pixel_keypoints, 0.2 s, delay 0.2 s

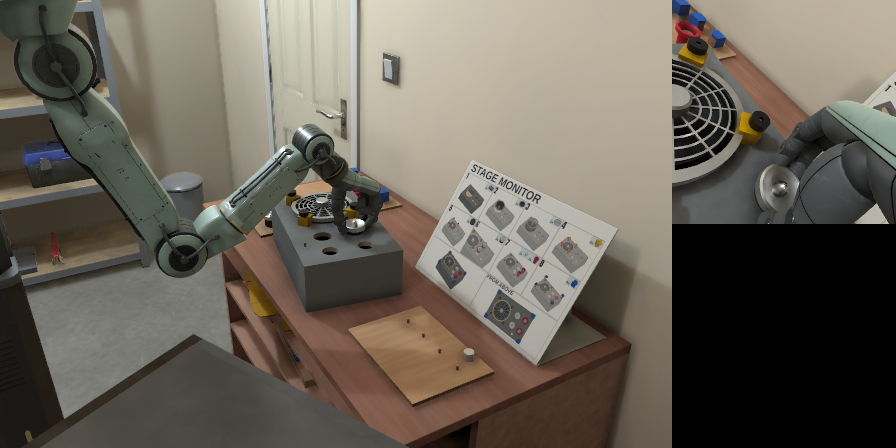R 44 -1 1360, 2 89 45, 80 -29 53, 46, tips 20 24 149, 31 89 150, 8 88 150, -13 52 68. Base. Camera 747, -2 -90 -45

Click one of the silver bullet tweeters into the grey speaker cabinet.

R517429501508504503526494498t502510498i499494499m500495498r500500500 B500500500
